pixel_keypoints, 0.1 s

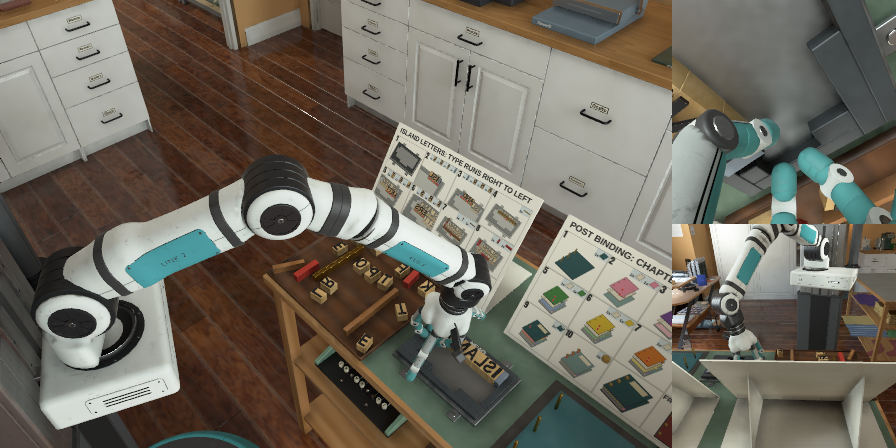R 212 240 1227, -12 58 81, -64 -66 38, 21, tips 0 -19 147, 113 -37 129, 11 15 146, -11 15 147, -112 -36 129. Base. Camera 1057, -5 -73 -68

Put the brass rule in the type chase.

R611624496600670498590653496t500502499i500500500m500500500r501498499l500500500
